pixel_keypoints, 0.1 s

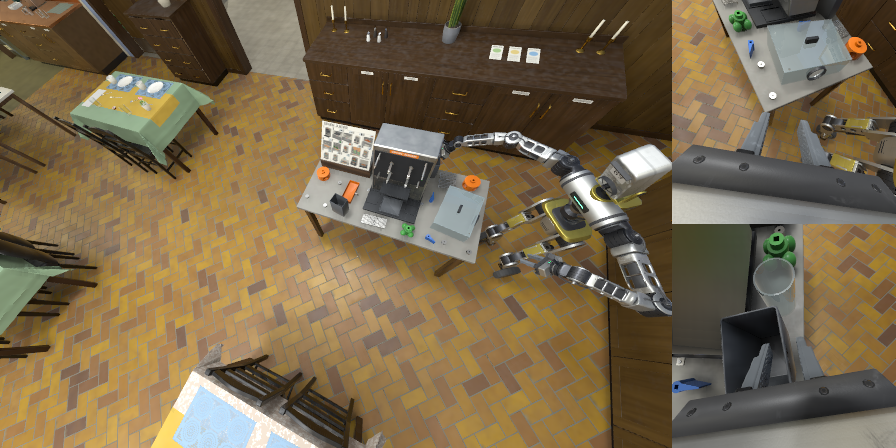R 727 -496 1681, -46 26 85, 17 -91 38, 34. L 977 178 1147, -24 -18 95, 85 -52 11, 40. Base. Camera 1571, -12 -40 -91

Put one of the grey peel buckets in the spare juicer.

R608388504594406504594397504 L715563500 B500500500
